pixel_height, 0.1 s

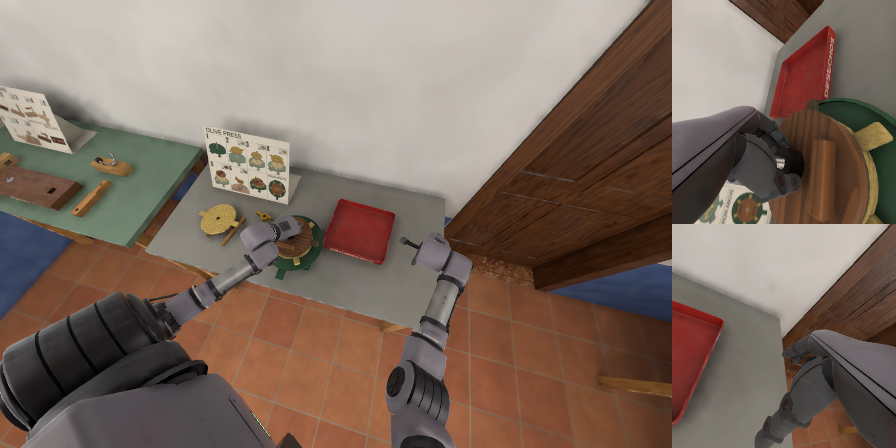R 314 763 306, 0 100 0, 66 0 75, 96, tips 15 -12 123, 26 105 124, 5 106 125, -16 106 122, -40 102 103. L -183 810 397, -19 93 32, -87 -1 -50, 34, tips 16 -22 124, 23 -71 125, 5 -71 125, -11 -40 61, -27 -38 55. Base. Camera 948, 0 88 48, 100 0 0

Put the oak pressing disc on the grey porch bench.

R422250186 L289232147500500500485t504458482i498522493m500523490r500499497l500499499
